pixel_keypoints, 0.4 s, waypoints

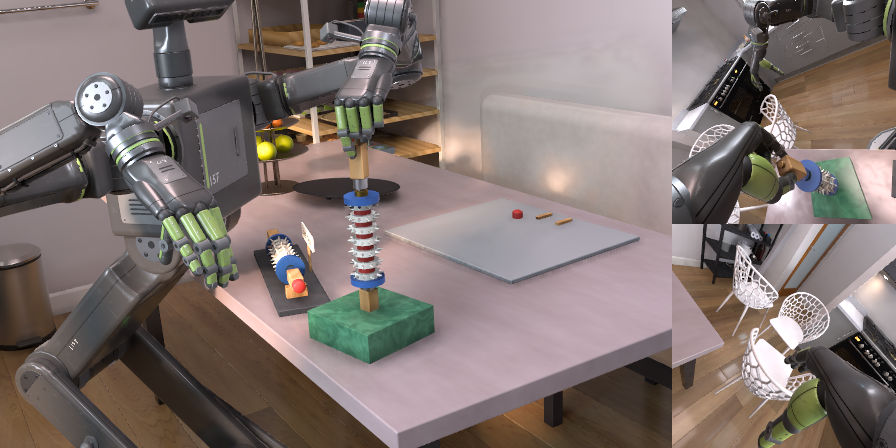R -171 49 1012, 8 95 31, 76 14 -64, 96, tips 15 -12 123, 21 106 124, 4 106 125, -13 107 122, -28 104 102. L 34 -120 1300, 7 95 31, 48 -31 82, 9, tips 15 -31 123, 16 -64 125, 6 -45 62, -10 -43 56, -22 -42 51. Base. Camera 604, -8 -95 -30

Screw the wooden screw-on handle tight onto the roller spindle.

R347417500 L515271500526384495516387504t500497499i500503499m500500500r500500500l500500500 B500500500
